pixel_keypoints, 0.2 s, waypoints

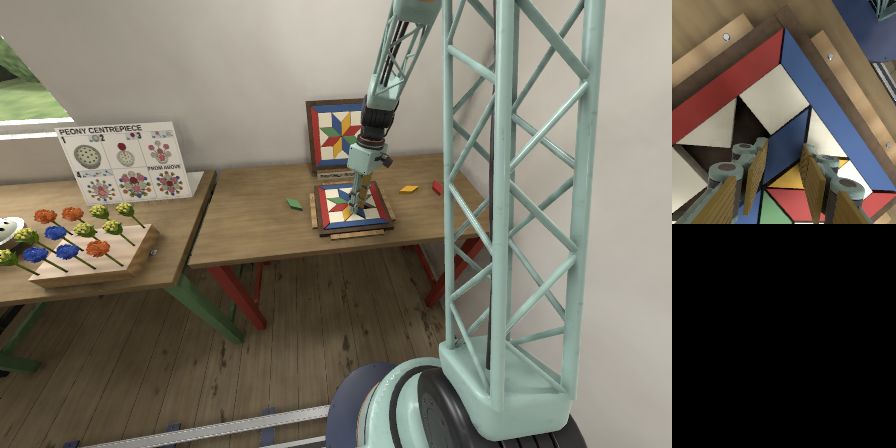R 83 -75 878, -11 76 64, -60 46 -65, 38. Base. Camera 653, 0 -67 -75

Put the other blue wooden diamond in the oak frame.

R526429500525465505515476495 B500500500
